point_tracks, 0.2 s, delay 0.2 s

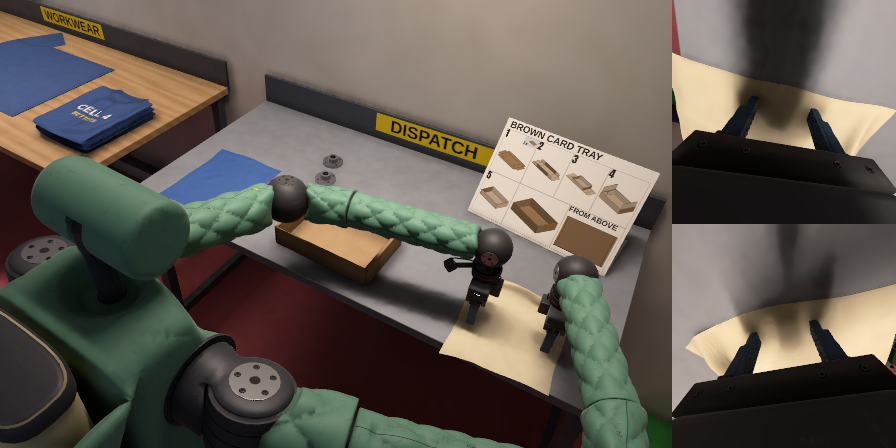R 509 267 1293, -2 76 65, -45 58 -68, 69. L 348 211 1352, -2 76 65, 45 -57 68, 69. Base. Camera 1054, 2 -76 -65
0: (562.5, 301.5, 1.214)
1: (551.1, 321.7, 1.323)
2: (544.2, 348.3, 1.263)
10: (483.9, 273.9, 1.274)
11: (479.0, 295.6, 1.382)
12: (469.2, 319.8, 1.321)
base: (0.000, 0.000, 0.000)

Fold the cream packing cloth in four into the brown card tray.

0: (561.7, 303.1, 1.218)
1: (550.4, 323.0, 1.327)
2: (543.4, 349.7, 1.266)
10: (483.3, 275.5, 1.277)
11: (478.5, 297.0, 1.386)
12: (468.7, 321.2, 1.325)
